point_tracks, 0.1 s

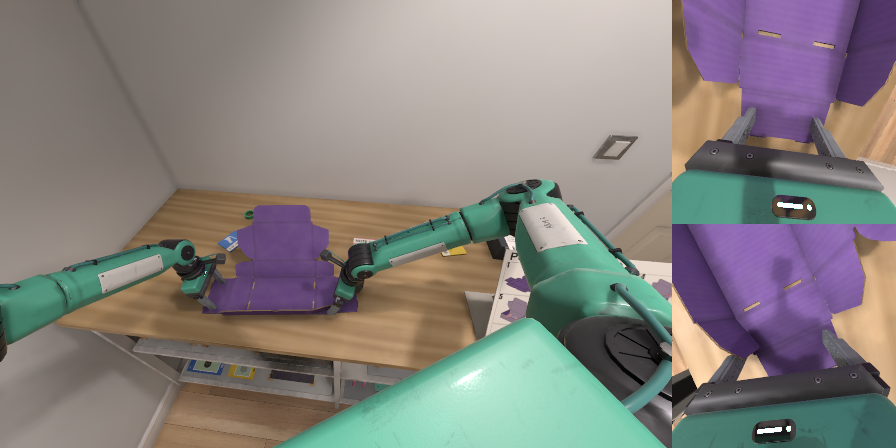R 3 221 806, -31 61 73, 27 -67 69, 110. L -382 221 821, 20 70 69, 0 70 -71, 80. Base. Head -23 45. Camera 750, 0 -71 -70
0: (349.4, 275.6, 0.719)
1: (329.9, 312.1, 0.762)
2: (341.2, 276.4, 0.851)
10: (193.9, 270.6, 0.739)
11: (210.2, 306.6, 0.786)
12: (220.7, 278.6, 0.857)
base: (0.000, 0.000, 0.000)
head: (-0.400, 0.781)

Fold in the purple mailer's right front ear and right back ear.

0: (349.9, 268.6, 0.744)
1: (327.3, 301.5, 0.789)
2: (341.3, 268.8, 0.876)
10: (197.2, 275.7, 0.755)
11: (213.5, 310.5, 0.802)
12: (223.1, 282.7, 0.873)
head: (-0.398, 0.781)
